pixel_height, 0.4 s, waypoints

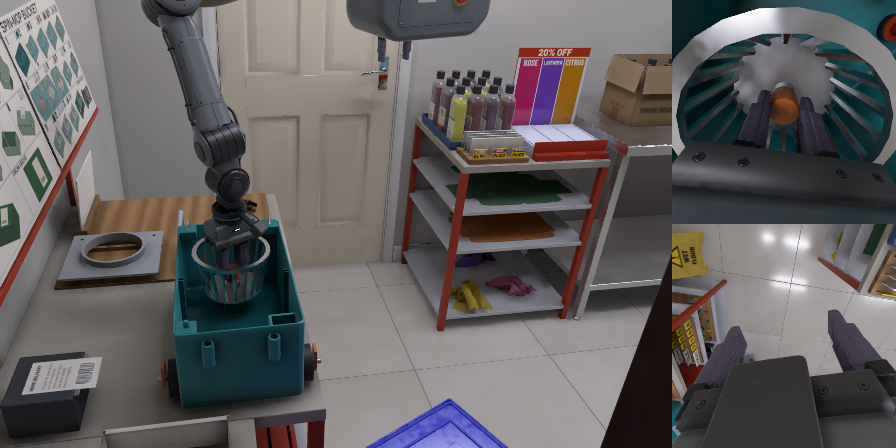R 218 452 2055, 0 100 0, 86 0 51, 94. L -195 689 1048, 0 100 0, -77 0 -64, 31. Base. Camera 795, 2 48 88, 100 -4 0

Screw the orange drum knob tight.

R393056344 L231268107500602500488 B500500500
